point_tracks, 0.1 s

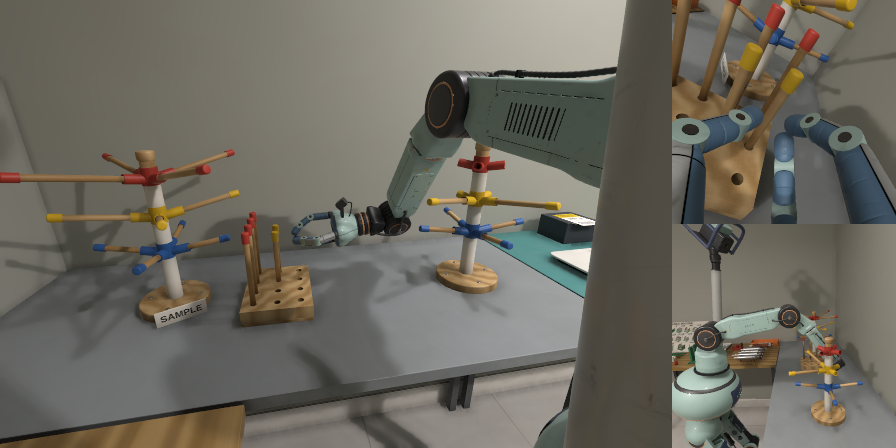R -95 30 758, -98 18 -10, -16 -33 93, 16, tips 0 -29 147, 9 4 147, -9 5 147. Base. Camera 401, -2 -95 -33
0: (343.6, 226.1, 0.770)
1: (297.4, 237.7, 0.741)
2: (296.8, 232.4, 0.775)
3: (0.000, -0.029, 0.147)
4: (0.009, 0.004, 0.147)
5: (-0.009, 0.005, 0.147)
base: (0.000, 0.000, 0.000)

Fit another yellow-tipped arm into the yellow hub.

0: (343.1, 226.9, 0.770)
1: (296.8, 238.2, 0.741)
2: (296.3, 232.9, 0.775)
4: (0.009, 0.005, 0.147)
5: (-0.008, 0.005, 0.146)
